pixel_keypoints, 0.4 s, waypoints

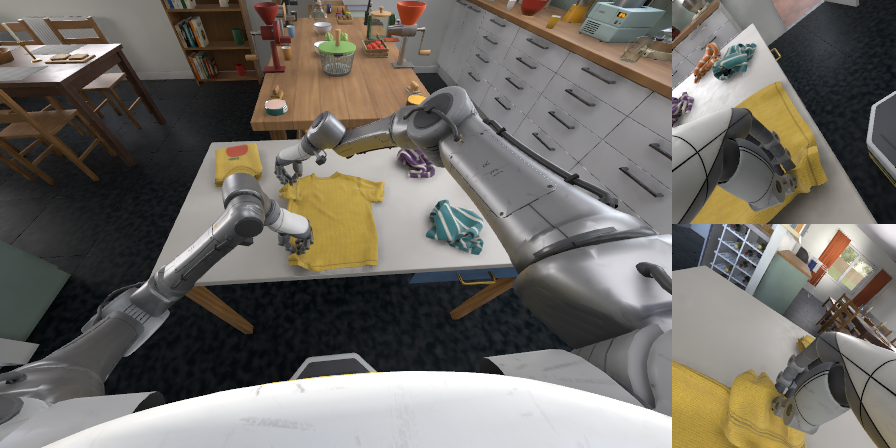R -160 -145 775, -14 60 79, -99 -14 -7, 0, tips 18 47 132, 25 62 134, 6 61 134, -11 59 132. L -116 73 644, -14 60 78, -98 3 -20, 0, tips 18 -45 132, 24 -61 134, 7 -61 134, -11 -58 131. Base. Camera 1412, 0 -60 -80

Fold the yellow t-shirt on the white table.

R467387494469433494463431493t500510496i499492497m500498499r500500500 L472496495461534490471534496t500490496i499508497m500502499r500500500 B500500500
